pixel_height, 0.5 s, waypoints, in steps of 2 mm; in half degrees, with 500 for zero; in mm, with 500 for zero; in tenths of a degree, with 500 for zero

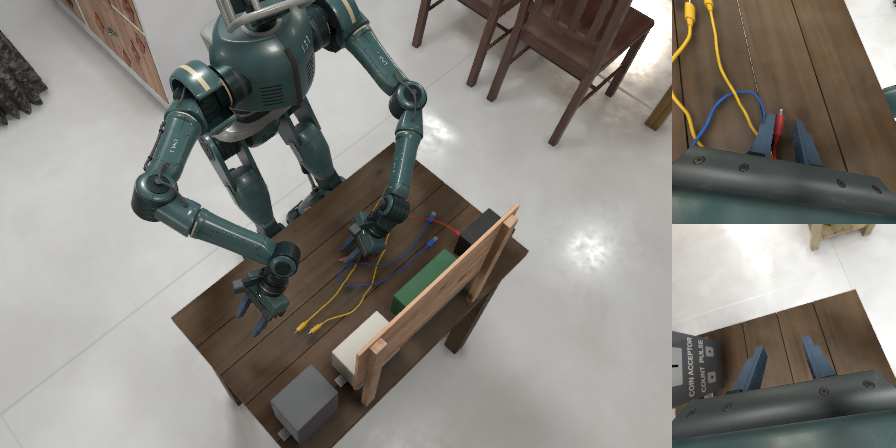R -199 1317 492, -45 81 -38, -65 0 76, 50. L 32 1430 726, -55 81 -19, -31 1 95, 25. Base. Camera 2246, 0 87 50, 100 0 0

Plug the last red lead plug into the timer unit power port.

R248321464 L346253408500500500475 B500500500
